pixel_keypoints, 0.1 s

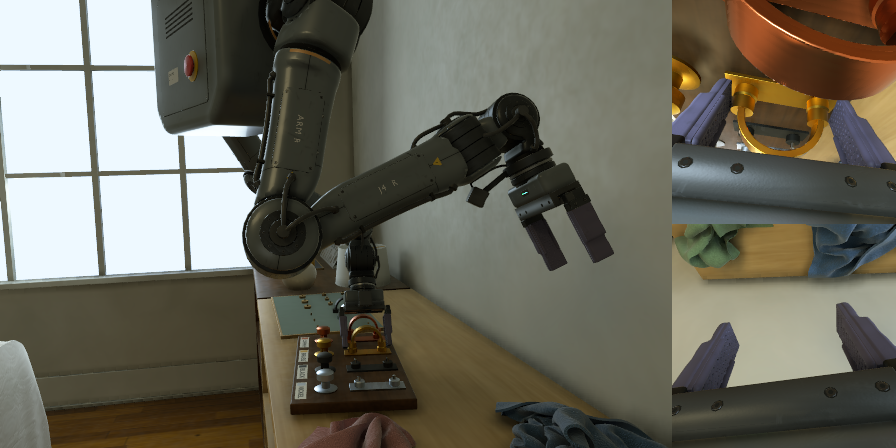R 332 44 721, 42 90 -11, -14 19 97, 94. L 74 281 1244, 6 93 -37, 100 -4 7, 94. Base. Camera 448, -3 -100 -9

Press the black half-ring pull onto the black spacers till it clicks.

R697431500763537500714553500 L526601500553672500506676500 B500500500
